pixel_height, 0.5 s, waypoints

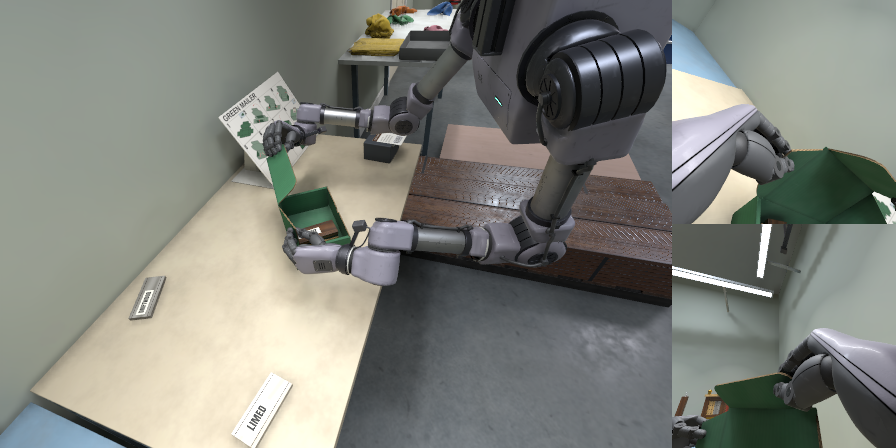R -187 452 782, -5 17 -98, -48 -87 -13, 0, tips 15 40 123, 21 53 125, 5 51 125, -11 50 122, -28 49 110. L -136 531 542, -49 12 86, 87 0 50, 0, tips 15 -41 124, 21 -53 125, 5 -53 125, -11 -51 121, -28 -49 109. Base. Camera 714, -5 68 73, 100 7 0

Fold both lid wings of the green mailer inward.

R283151262500513500500t505533482i498481490m500488494r501494497l500499500 L291234184501498500500t506466481i498520490m500511495r500507497l499499500 B500500500
